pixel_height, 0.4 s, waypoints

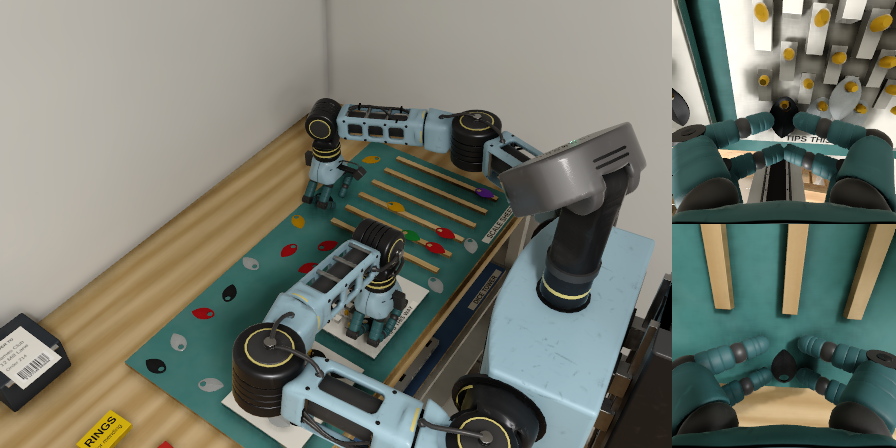R -33 1019 1141, 3 100 -2, -51 0 -86, 24, tips 19 -20 109, 19 20 109, -19 20 109, -19 -20 109. L 57 996 763, 3 100 -2, 54 0 84, 15, tips 19 15 109, 19 -16 108, -19 -6 108, -19 7 108. Base. Camera 1023, -1 69 72, 100 2 0

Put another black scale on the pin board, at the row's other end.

R329202002500500500501t500500500i500500500m500500501r500500501 L378333020500500500485t500498499i500504498m500502499r500499498 B500500500
